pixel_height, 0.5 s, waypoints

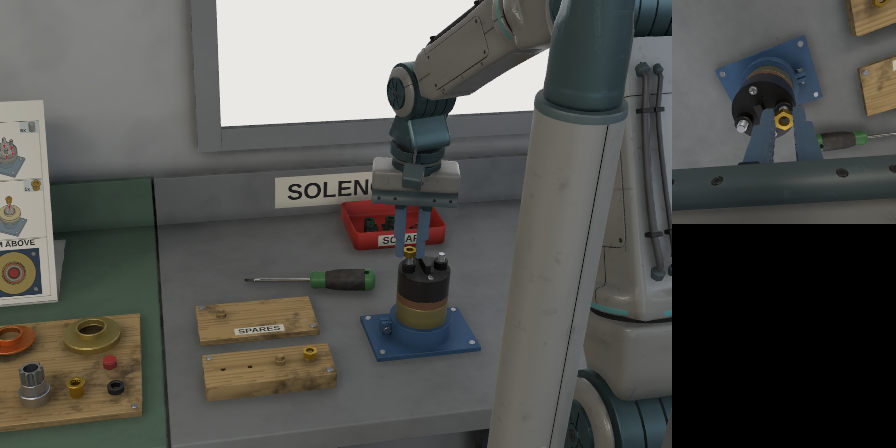R 115 582 1038, 0 100 0, -100 0 6, 16. Base. Camera 730, 1 47 88, 100 -3 0

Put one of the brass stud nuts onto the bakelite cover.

R409251140501501500484 B500500500
